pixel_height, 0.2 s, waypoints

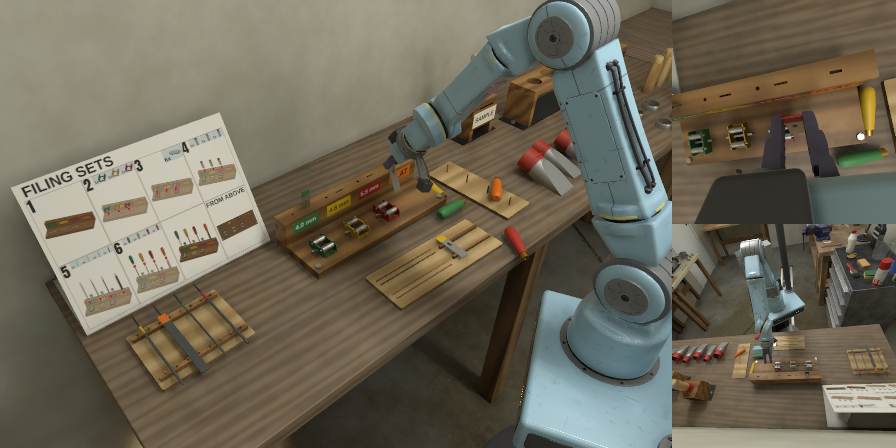R 115 675 1037, -39 79 47, 77 0 64, 19. Camera 819, -1 63 77, 100 1 0

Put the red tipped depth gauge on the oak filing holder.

R381154158514500512481
